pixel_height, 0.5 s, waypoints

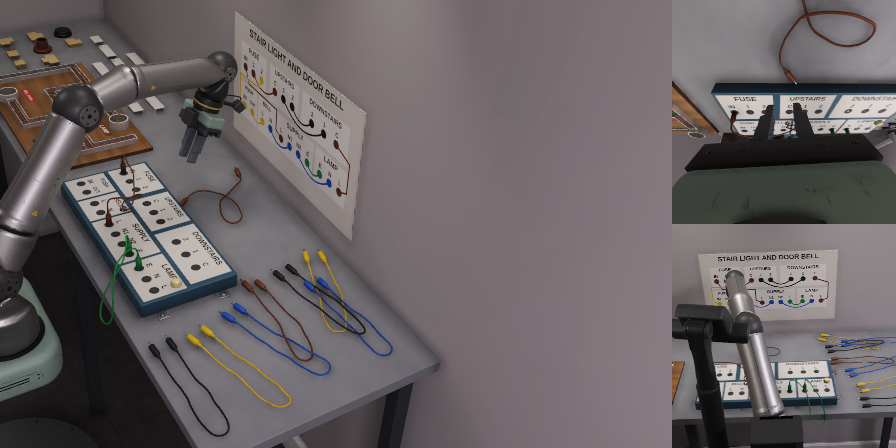R -263 1043 1656, -31 91 -27, 64 0 -76, 26. Base. Camera 1168, 5 59 80, 100 -9 0

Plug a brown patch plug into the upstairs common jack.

R191166085483442513500 B500500500
